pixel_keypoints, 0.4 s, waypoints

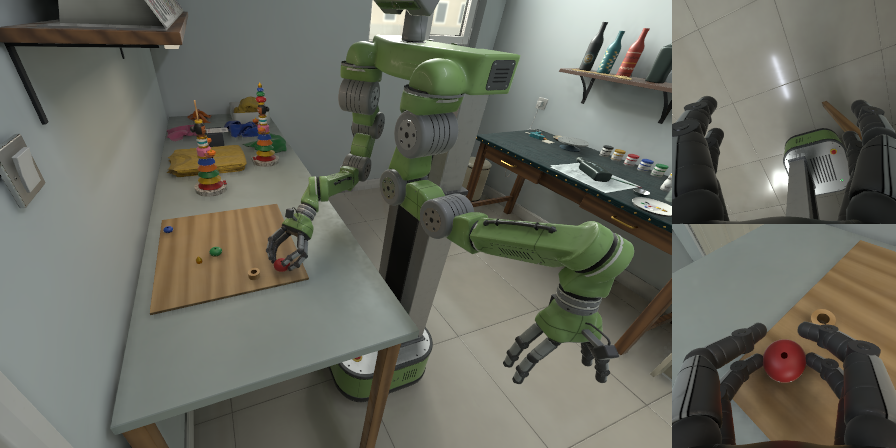R -162 107 925, -43 86 -28, -87 -31 38, 29, tips 18 -24 146, 18 21 145, -18 30 147, -18 -30 147. L 410 272 598, 4 91 41, -100 3 3, 126, tips 18 74 147, 18 -74 147, -18 -74 147, -18 74 147. Base. Camera 664, 4 -83 -56

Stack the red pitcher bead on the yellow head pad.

R463493491449551492438544489t500501500i500498499m500491498r500508498 L732639500676714500755713500 B500500500
